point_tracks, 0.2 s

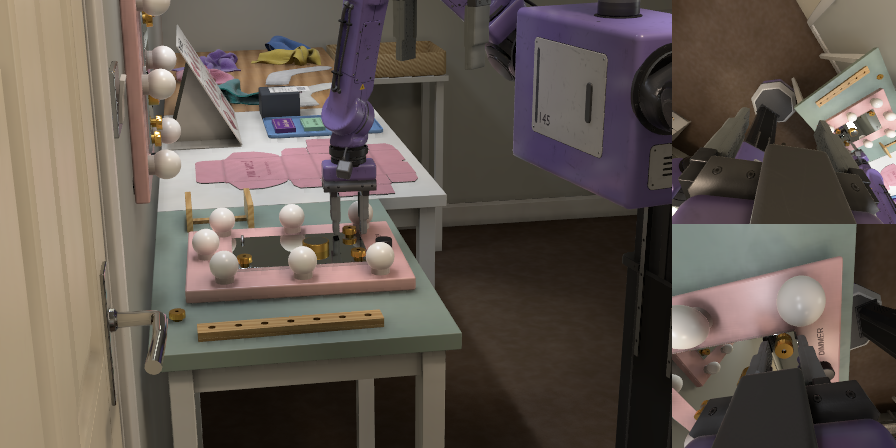R 25 5 1968, 2 95 31, 100 -5 8, 39. L 125 -206 1299, 2 95 31, -73 -20 65, 94. Base. Camera 662, -2 -95 -31
0: (347.7, 162.1, 1.931)
1: (332.7, 226.3, 1.966)
2: (364.5, 224.8, 1.970)
10: (439.8, -49.1, 1.261)
11: (402.1, 48.6, 1.336)
12: (477.1, 57.6, 1.261)
base: (0.000, 0.000, 0.000)

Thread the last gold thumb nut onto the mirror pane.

0: (345.2, 147.7, 1.918)
1: (330.1, 212.5, 1.953)
2: (362.1, 211.1, 1.958)
10: (440.0, -49.2, 1.261)
11: (402.2, 48.5, 1.336)
12: (477.2, 57.5, 1.261)
base: (0.000, 0.000, 0.001)
